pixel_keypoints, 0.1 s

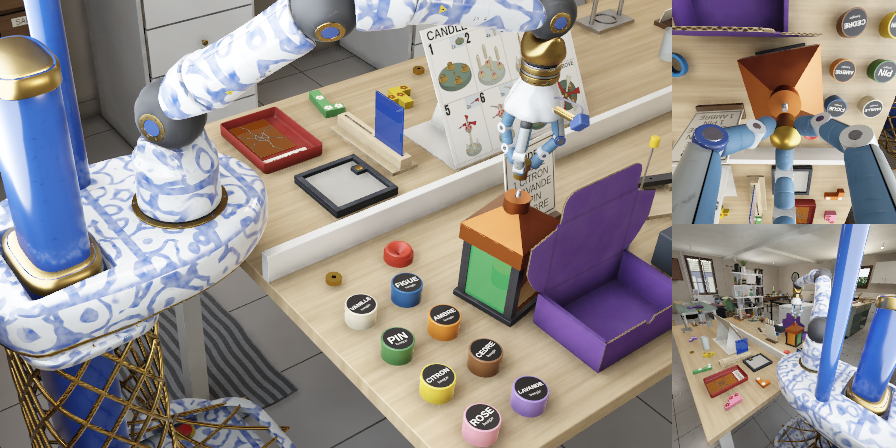R 299 -101 1420, -2 80 60, -99 5 -10, 21, tips 0 -17 146, 16 10 145, -17 10 146. Base. Camera 1043, 2 -80 -60

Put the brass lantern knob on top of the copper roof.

R697308501694407500678408502t500524485i470484479m531482477 B500500500
